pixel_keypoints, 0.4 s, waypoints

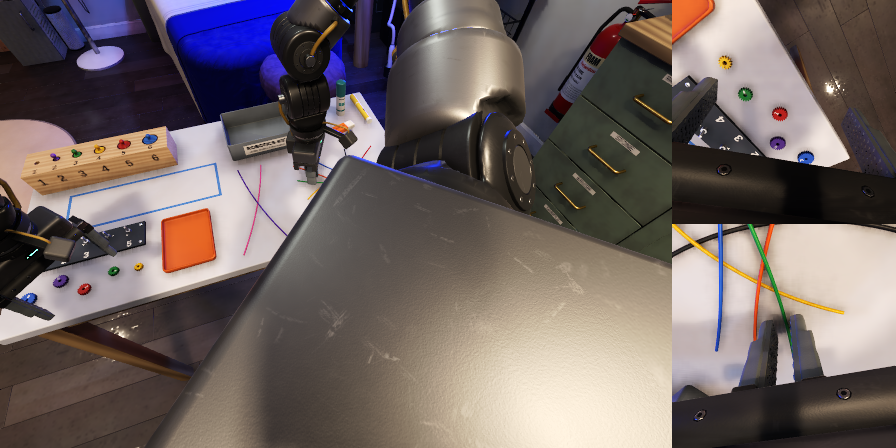R -54 -111 710, 0 56 83, -14 82 -55, 13. L -414 88 492, 0 55 83, -44 75 -50, 110. Camera 552, 0 -55 -83

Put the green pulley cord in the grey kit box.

R472375521477426518475442519 L177524500
